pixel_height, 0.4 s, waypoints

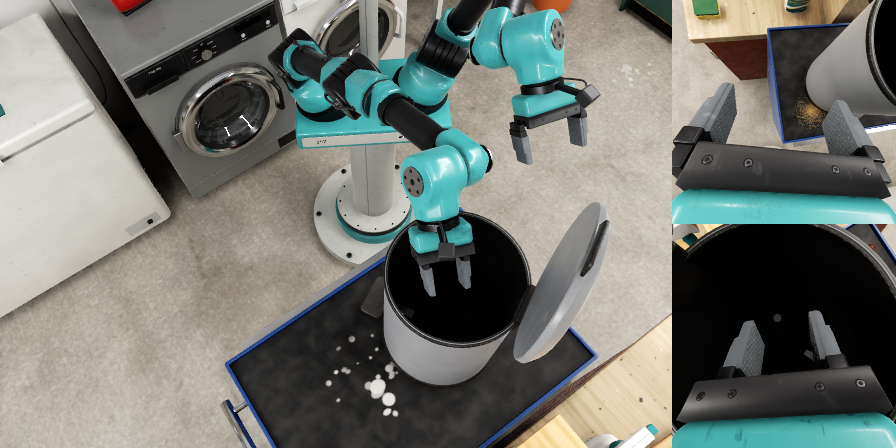R 123 890 342, 13 70 -70, -98 -2 -21, 50. L 320 827 567, 22 73 -65, -95 0 -32, 94. Camera 1227, -7 89 46, 100 7 0

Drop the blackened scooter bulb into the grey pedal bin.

R421241383503494508515 L550146400500500500501
